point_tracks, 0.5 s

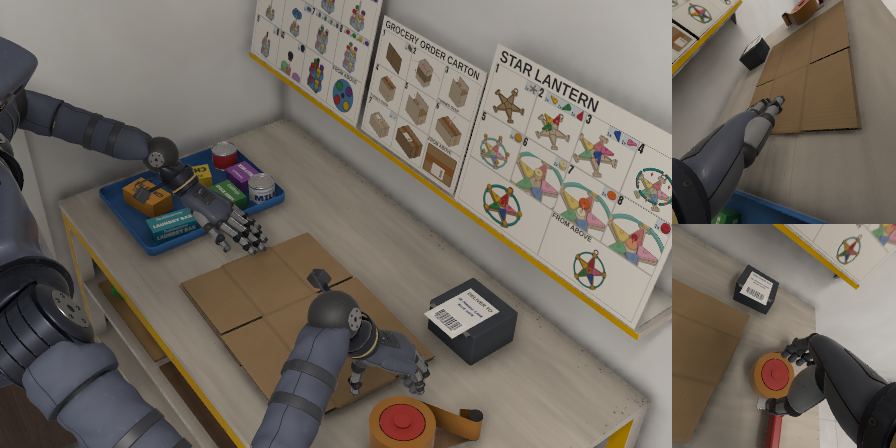R 71 245 1346, -9 76 65, 92 -18 34, 69, tips 15 5 124, 21 89 126, 4 89 125, -12 90 122, -28 91 108. L -247 48 1785, 6 80 60, -91 -20 37, 29, tips 56 -104 74, 27 -143 96, 4 -153 102, -18 -145 98, -40 -121 88. Base. Camera 1993, 0 -78 -62
0: (390.7, 328.4, 1.269)
1: (354.1, 387.8, 1.331)
2: (406.0, 373.9, 1.362)
3: (0.015, 0.005, 0.124)
4: (0.021, 0.089, 0.126)
5: (0.004, 0.089, 0.125)
6: (-0.012, 0.090, 0.122)
7: (-0.028, 0.091, 0.108)
10: (206.2, 199.0, 1.713)
11: (204.9, 243.9, 1.794)
12: (225.3, 248.9, 1.776)
13: (0.056, -0.104, 0.074)
14: (0.027, -0.143, 0.096)
15: (0.004, -0.153, 0.102)
16: (-0.018, -0.145, 0.098)
17: (-0.040, -0.121, 0.088)
base: (0.000, 0.000, 0.000)

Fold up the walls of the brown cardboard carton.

0: (386.7, 327.9, 1.381)
1: (360.2, 388.1, 1.438)
2: (406.0, 369.1, 1.472)
3: (0.015, 0.004, 0.125)
7: (-0.027, 0.092, 0.108)
10: (190.4, 178.7, 1.766)
11: (190.7, 222.7, 1.848)
12: (208.4, 229.1, 1.826)
14: (0.027, -0.144, 0.096)
16: (-0.018, -0.145, 0.097)
17: (-0.040, -0.123, 0.085)
